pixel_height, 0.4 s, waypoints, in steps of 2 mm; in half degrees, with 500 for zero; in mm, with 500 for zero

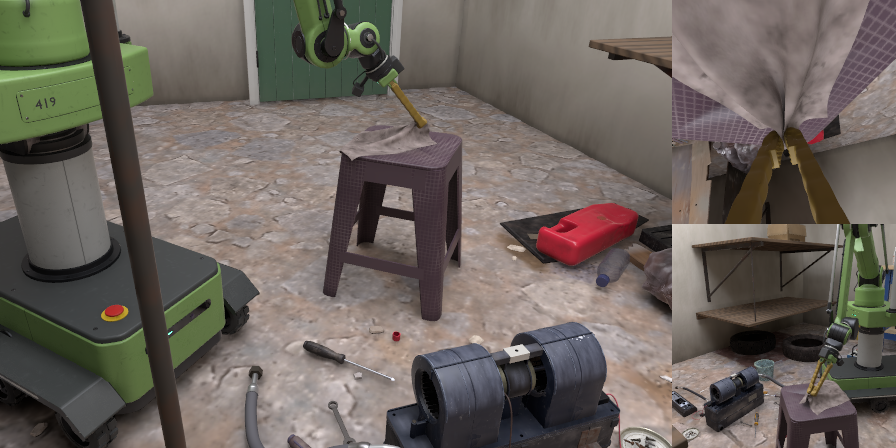R 214 412 1355, 62 77 11, -18 0 98, 2. Camera 867, 0 46 89, 100 -1 0

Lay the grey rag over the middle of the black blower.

R428096264501501499498
